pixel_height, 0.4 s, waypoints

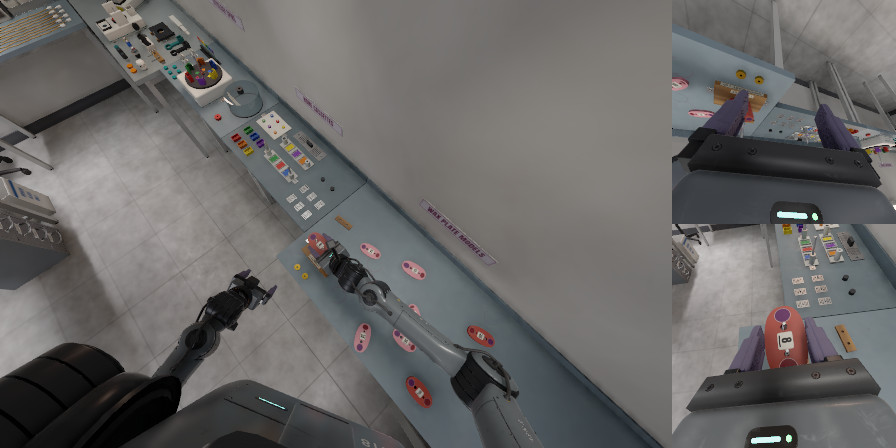R -60 799 236, -52 54 66, 74 -9 66, 56. L -254 800 104, 9 90 43, -86 -15 48, 94. Base. Camera 984, 0 93 36, 100 0 0

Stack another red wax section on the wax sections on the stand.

R319244176496500500490 L259281183 B500500500
